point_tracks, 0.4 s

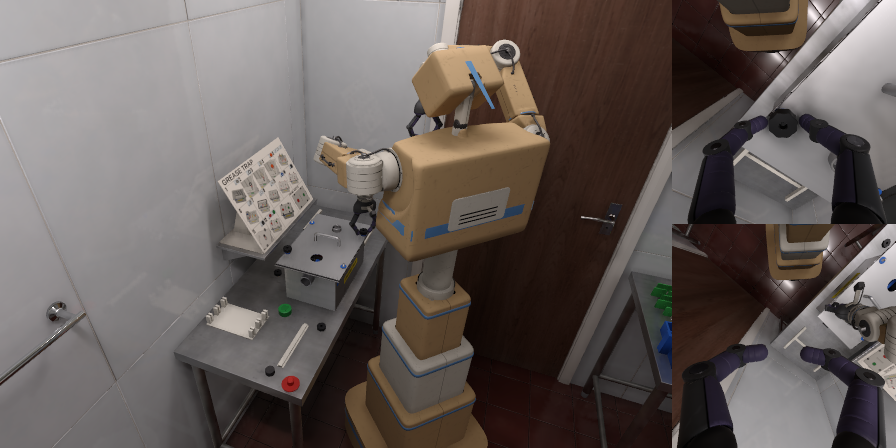R 317 -312 1556, 0 83 55, -95 17 -26, 33, tips 0 -25 130, 0 24 130. L 110 26 1711, 0 83 55, -92 21 -32, 35, tips 0 25 146, 0 -27 147. Base. Camera 1173, 0 -84 -55
0: (426.1, 104.8, 1.490)
1: (428.7, 136.5, 1.562)
2: (415.7, 138.2, 1.549)
3: (0.000, -0.025, 0.130)
4: (0.000, 0.024, 0.130)
10: (363.8, 203.9, 1.645)
11: (356.3, 231.1, 1.702)
12: (368.8, 228.1, 1.720)
13: (0.000, 0.025, 0.146)
14: (0.000, -0.027, 0.147)
base: (0.000, 0.000, 0.000)

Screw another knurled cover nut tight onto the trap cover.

0: (426.2, 104.9, 1.492)
1: (428.7, 136.5, 1.564)
2: (415.7, 138.2, 1.551)
10: (363.6, 203.8, 1.647)
11: (358.4, 230.4, 1.708)
12: (366.4, 228.5, 1.719)
13: (0.000, 0.020, 0.146)
14: (0.000, -0.022, 0.147)
